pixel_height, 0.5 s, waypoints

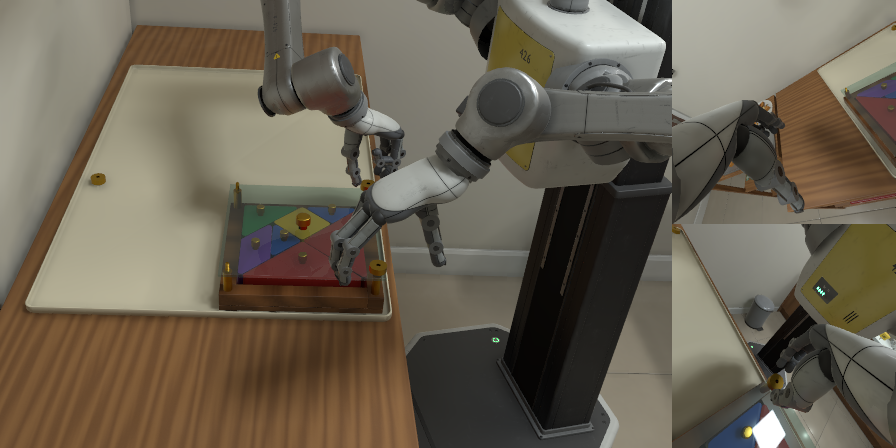R 99 699 1163, 1 100 0, 84 -1 54, 35, tips 14 25 134, 25 76 135, 7 76 135, -11 43 71. L 100 577 765, 0 100 0, 97 0 24, 104, tips 9 10 133, 25 -112 135, 6 -113 135, -11 -113 131. Base. Camera 810, 3 57 82, 100 -6 0

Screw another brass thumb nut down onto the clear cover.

R368173111500378501501t500499500m500500500r500500500 L388257234 B500500500
